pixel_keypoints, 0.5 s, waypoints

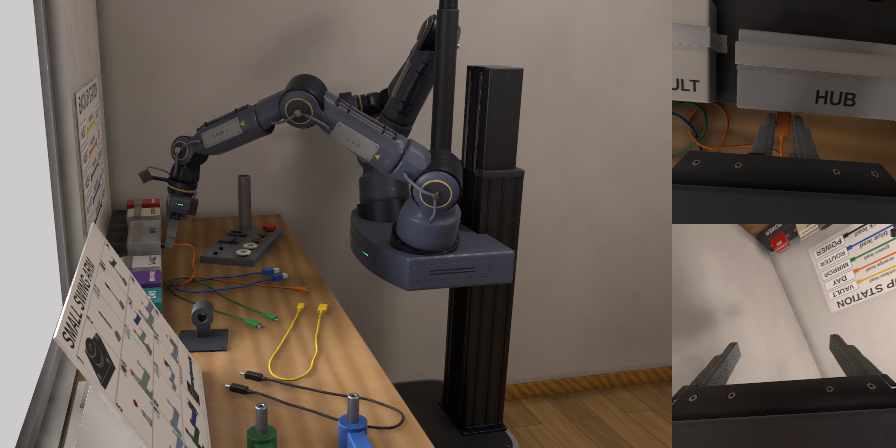R -61 -320 2014, -99 14 -4, 3 -8 -100, 110. L -396 41 1652, -27 94 20, -24 -27 93, 20. Base. Camera 548, 1 -96 -27

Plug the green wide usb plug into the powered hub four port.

R519325500478341500478326500 L348434494336502496337511490 B500500500
